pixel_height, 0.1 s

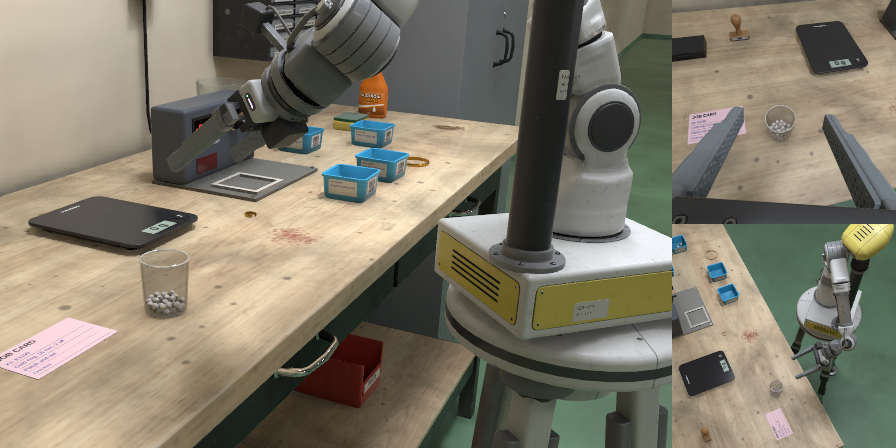R -131 215 858, -63 60 49, 64 4 76, 80. Camera 427, 1 32 95, 100 -4 0

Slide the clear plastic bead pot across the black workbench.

R209202153501481498500
